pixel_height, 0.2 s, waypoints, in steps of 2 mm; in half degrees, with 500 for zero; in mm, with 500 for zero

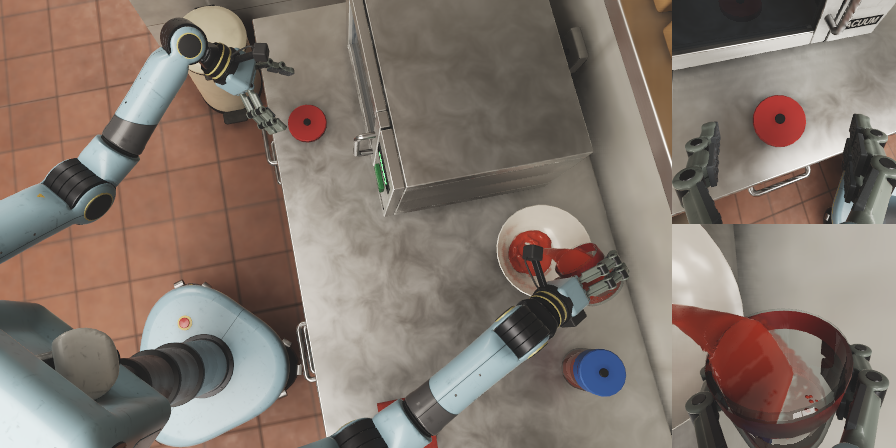R 453 952 105, 77 39 51, 42 -90 5, 76. L -118 994 437, 69 70 -18, -16 -9 -98, 104. Camera 1994, -2 98 19, 100 2 0

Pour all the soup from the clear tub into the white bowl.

R598262522491500492475 L285101500
